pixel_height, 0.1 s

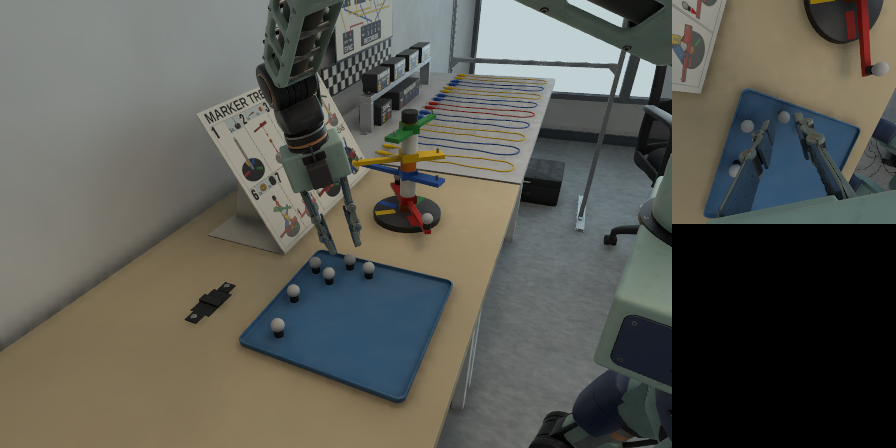R -12 418 651, 23 97 4, 96 -23 17, 32. Base. Camera 491, -3 51 86, 100 5 0

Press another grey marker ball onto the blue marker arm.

R344245054500501499500 B500500500
